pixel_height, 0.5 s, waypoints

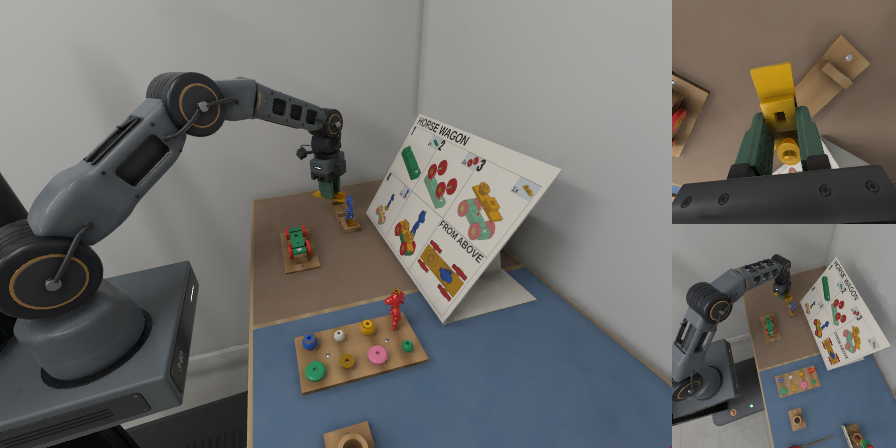R -43 363 778, 0 100 0, 50 0 86, 25. Base. Camera 441, -4 52 85, 100 7 0

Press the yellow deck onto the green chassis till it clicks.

R320192090500420500475 B500500500
